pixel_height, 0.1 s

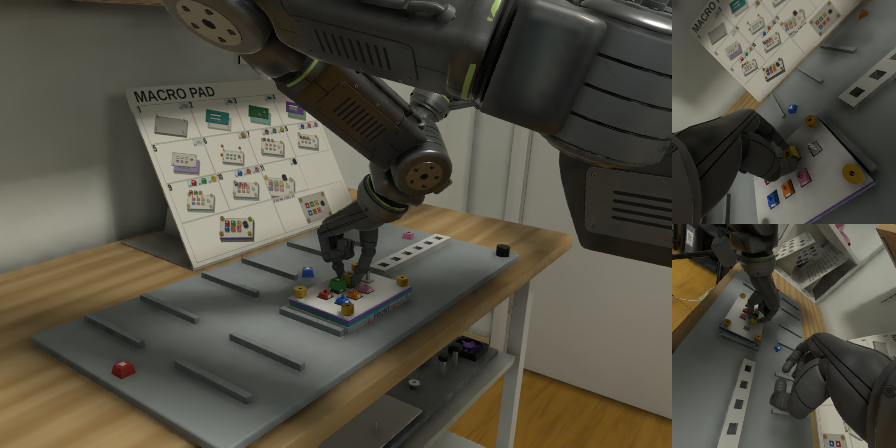R 107 222 930, 0 100 0, -86 0 -52, 4, tips 15 27 90, 15 52 92, 6 36 62, -8 34 55, -18 33 50. L 26 310 769, -1 100 0, 79 1 -61, 3, tips 12 -29 104, 13 -52 105, 6 -37 54, -8 -33 49, -17 -32 45. Base. Camera 361, 1 30 95, 100 -3 0

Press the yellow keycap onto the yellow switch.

R401183138500500500499t500500500i500500500r500500500l500500500 L348280042500500500497t501488496i502510497m500500500r500500500l500499500
